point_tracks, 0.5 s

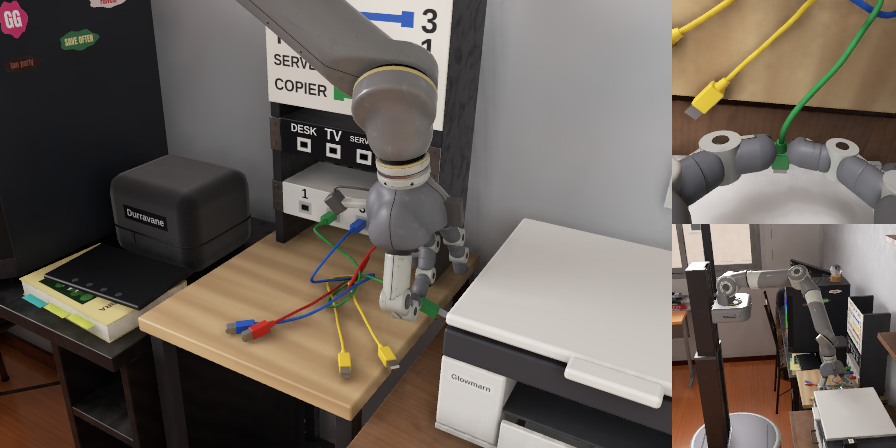R 103 97 805, 15 85 50, 42 -51 75, 7, tips 0 -18 158, 30 94 176, 0 12 161, -30 94 177. Camera 495, 0 -90 -44
0: (407.7, 218.1, 0.745)
1: (412.6, 305.3, 0.795)
2: (419.5, 292.7, 0.815)
3: (0.000, -0.018, 0.158)
4: (0.030, 0.094, 0.176)
5: (0.000, 0.012, 0.161)
6: (-0.030, 0.094, 0.177)

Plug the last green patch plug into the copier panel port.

0: (381.3, 170.3, 0.731)
1: (402.2, 259.1, 0.781)
2: (401.1, 250.2, 0.798)
3: (0.000, -0.009, 0.154)
4: (0.030, 0.094, 0.177)
5: (0.000, -0.002, 0.152)
